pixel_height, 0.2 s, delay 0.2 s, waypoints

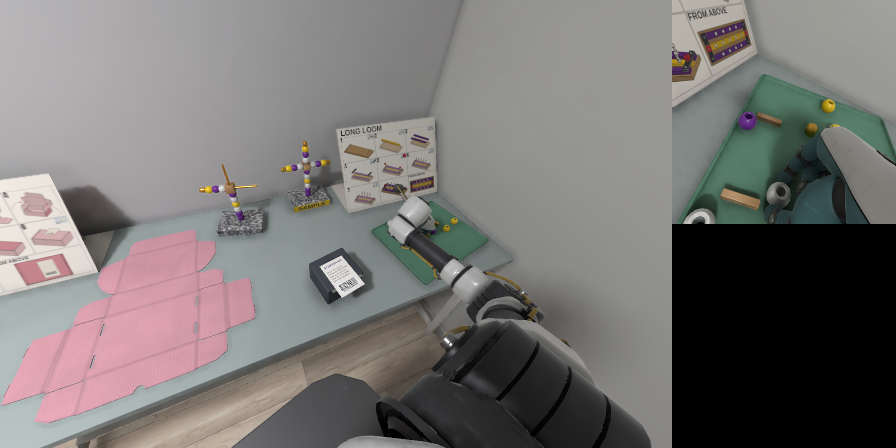R 304 606 602, -13 96 26, 90 0 44, 10, tips 15 29 124, 15 65 125, 6 43 74, -10 40 66, -21 39 59. Base. Head -35 41. Camera 628, 2 70 71, 100 -4 0

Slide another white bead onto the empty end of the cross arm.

R411226032500500500490t502521493i503479493m500500495r500500495l501501496 B500500500 E500500
